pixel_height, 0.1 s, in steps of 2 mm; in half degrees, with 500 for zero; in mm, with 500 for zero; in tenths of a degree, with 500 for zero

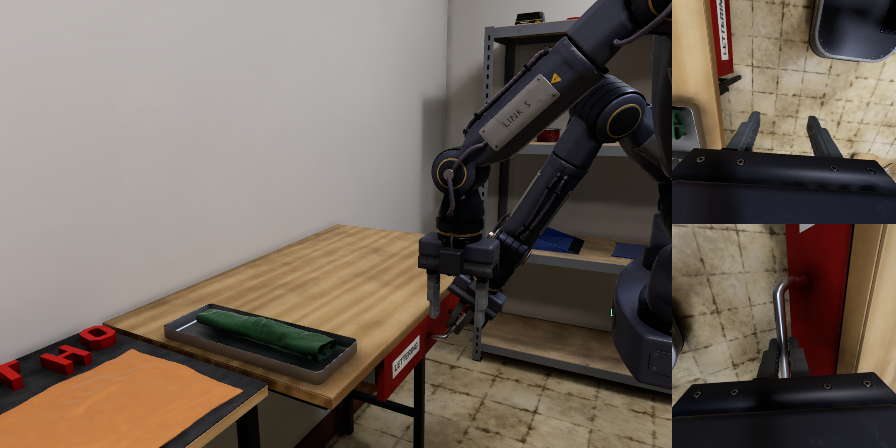R 251 491 1029, -41 87 26, -75 -49 44, 12. L 177 323 718, 0 100 1, 86 0 -51, 60. Base. Camera 1219, -1 24 97, 100 3 0

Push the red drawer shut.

R449323365500499502488 L455313448 B500500500
